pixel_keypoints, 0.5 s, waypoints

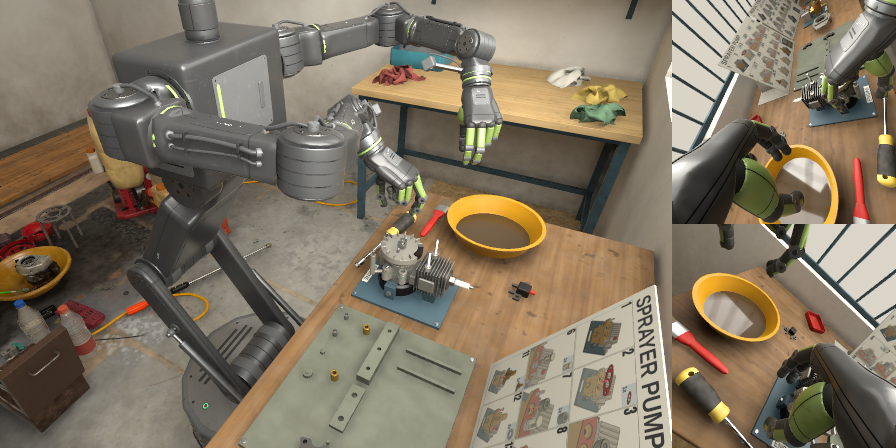R 135 -42 928, 6 80 60, 91 21 -36, 51, tips 15 15 124, 24 80 126, 6 80 125, -10 40 66, -21 39 60. L 288 -158 947, 2 81 59, -1 -59 81, 46, tips 15 -16 124, 24 -77 125, 7 -78 125, -10 -40 66, -21 -39 59. Base. Camera 1476, -2 -80 -60

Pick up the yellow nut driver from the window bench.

R558429596546487592567500589t500503500i500494499m500494499r500500500l500500499 L638313499625381502632404497t500500500i500499500m500499500r500500500l501500500 B500500500
